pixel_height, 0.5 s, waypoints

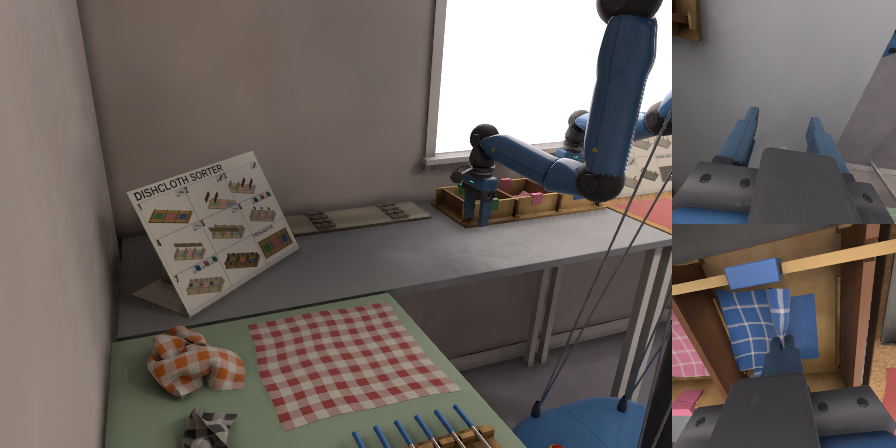R 793 566 1746, -11 99 -1, 94 11 33, 3. L 390 534 1350, 0 100 0, 35 0 -94, 59. Base. Camera 629, 0 38 93, 100 0 0

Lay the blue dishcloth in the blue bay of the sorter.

R567188046499501507498 L475217096 B500500500
